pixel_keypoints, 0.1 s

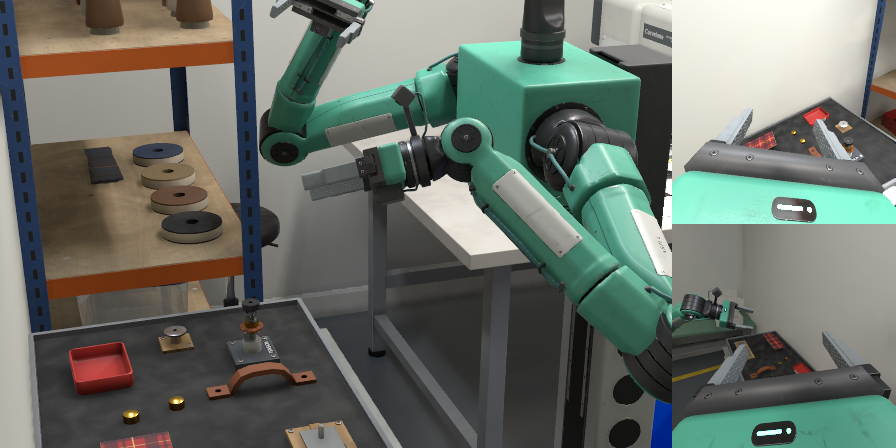R -44 -324 1757, -33 45 -83, -90 -42 12, 110. L -28 -50 1450, -97 23 5, 8 11 99, 90. Camera 817, -1 -93 -37

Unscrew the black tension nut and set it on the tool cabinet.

R496171500508226500437179500 L548412509471469508456429513
